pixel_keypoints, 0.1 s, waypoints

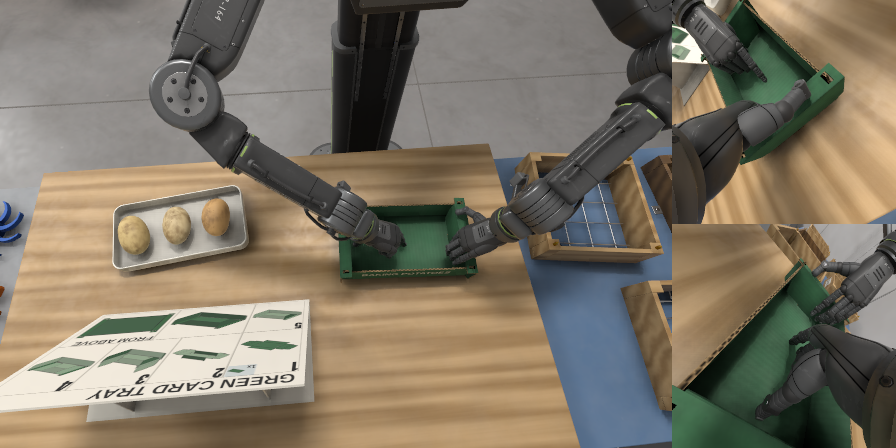R 95 45 776, -7 43 90, 100 2 7, 64, tips 13 -11 103, 13 96 101, 5 37 63, -8 34 56, -18 32 50. L 298 43 745, 36 36 86, 93 -20 -31, 19, tips 75 -61 58, 18 -92 103, 2 -93 105, -10 -91 102, -25 -88 85. Base. Camera 745, 2 -37 -93

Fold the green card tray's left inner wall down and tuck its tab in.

R552495511524529508554531510t501500500i501479506m500500501r500500500l500500500 L637495514646529508630533505t498495497i497498499m501502500r500501501l501500501 B500500500
